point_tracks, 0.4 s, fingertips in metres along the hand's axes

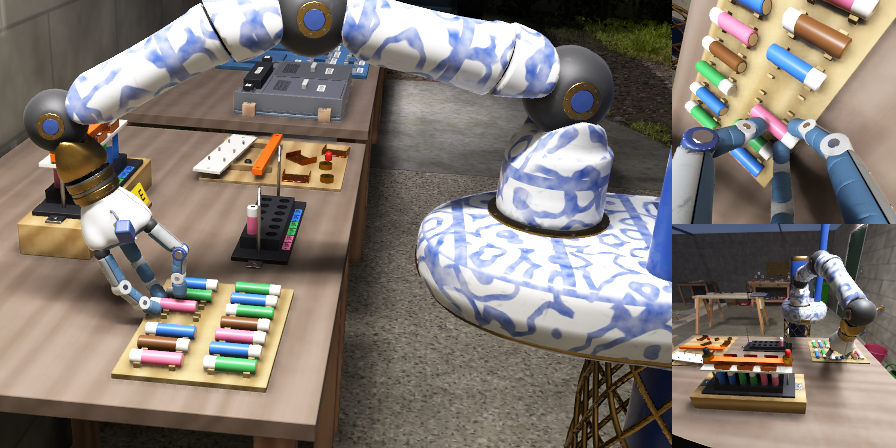R -228 91 1115, 41 85 33, -91 35 23, 22, tips 0 -29 146, 14 4 151, -13 4 150. Base. Camera 557, 5 -92 -39
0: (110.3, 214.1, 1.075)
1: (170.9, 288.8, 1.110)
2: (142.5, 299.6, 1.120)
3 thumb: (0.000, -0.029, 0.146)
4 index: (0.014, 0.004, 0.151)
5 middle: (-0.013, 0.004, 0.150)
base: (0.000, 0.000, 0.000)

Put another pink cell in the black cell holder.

0: (113.3, 194.7, 1.070)
1: (167.0, 273.0, 1.108)
2: (148.0, 279.8, 1.114)
4 index: (0.001, 0.003, 0.146)
5 middle: (-0.001, 0.002, 0.145)
